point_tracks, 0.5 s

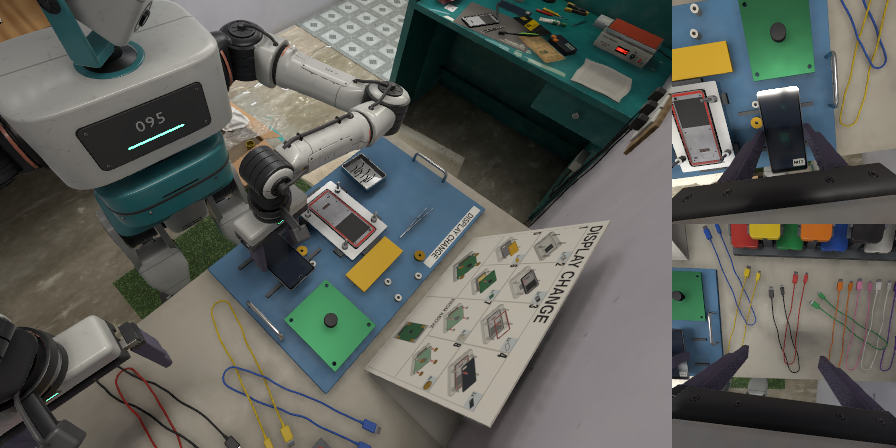R -297 225 469, -8 51 85, -76 52 -39, 128. L -123 59 733, -9 52 85, -68 59 -43, 72. Base. Camera 1598, 8 -51 -85
0: (59.2, 379.8, 0.366)
1: (164.8, 354.6, 0.497)
2: (52.9, 433.7, 0.440)
10: (272.0, 221.2, 0.631)
11: (258.9, 265.5, 0.713)
12: (291.9, 237.8, 0.753)
base: (0.000, 0.000, 0.000)

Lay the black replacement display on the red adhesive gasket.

0: (59.4, 379.5, 0.366)
1: (165.0, 354.4, 0.497)
2: (53.0, 433.5, 0.440)
10: (320.4, 186.3, 0.665)
11: (303.4, 232.0, 0.748)
12: (332.1, 208.0, 0.786)
